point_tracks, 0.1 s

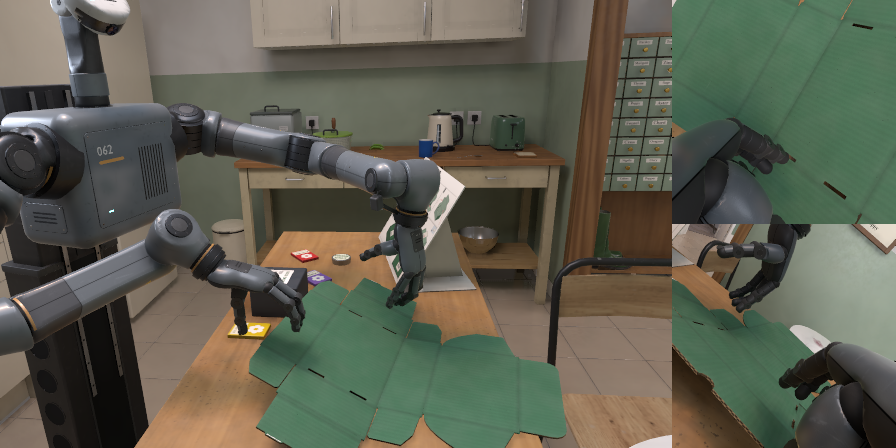R -117 171 843, 25 92 29, 97 -22 -14, 87, tips 17 -4 124, 28 100 126, 6 100 124, -17 100 121. L 91 111 978, -53 55 65, -53 -81 25, 93, tips 17 9 123, 28 -100 125, 6 -103 125, -18 -102 121. Base. Camera 522, -3 -95 -30
0: (247.7, 258.6, 0.808)
1: (239.7, 326.1, 0.850)
2: (297.5, 314.6, 0.835)
3: (0.017, -0.004, 0.124)
4: (0.028, 0.100, 0.126)
5: (0.006, 0.100, 0.124)
6: (-0.017, 0.100, 0.121)
10: (417.5, 247.3, 0.900)
11: (364.4, 254.5, 0.992)
12: (395.2, 301.3, 0.964)
13: (0.017, 0.009, 0.123)
14: (0.028, -0.100, 0.125)
15: (0.006, -0.103, 0.125)
16: (-0.018, -0.102, 0.121)
base: (0.000, 0.000, 0.000)

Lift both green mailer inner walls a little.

0: (250.2, 265.2, 0.780)
1: (243.7, 333.2, 0.824)
2: (298.2, 320.4, 0.820)
3: (0.016, 0.001, 0.124)
4: (0.027, 0.091, 0.125)
5: (0.006, 0.095, 0.124)
6: (-0.016, 0.090, 0.121)
10: (415.7, 240.6, 0.918)
11: (368.9, 256.3, 1.011)
12: (393.7, 294.5, 0.974)
13: (0.017, 0.000, 0.124)
14: (0.027, -0.091, 0.124)
15: (0.006, -0.090, 0.125)
16: (-0.017, -0.090, 0.121)
